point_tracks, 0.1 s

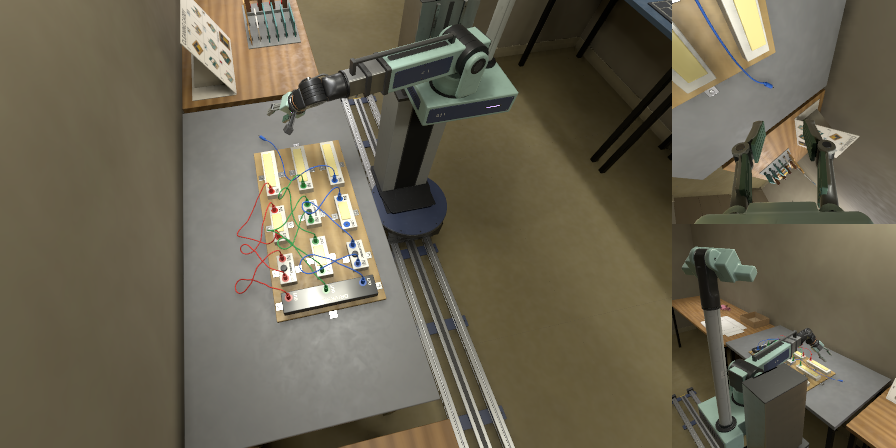R -203 -381 1285, -59 5 81, -79 -25 -56, 49. Base. Camera 1096, 0 -52 -86
0: (294.1, 103.4, 1.188)
1: (285.6, 118.2, 1.304)
2: (268.4, 109.9, 1.265)
base: (0.000, 0.000, 0.000)

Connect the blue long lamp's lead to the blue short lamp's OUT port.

0: (285.8, 103.7, 1.216)
1: (279.1, 116.0, 1.334)
2: (261.3, 112.3, 1.295)
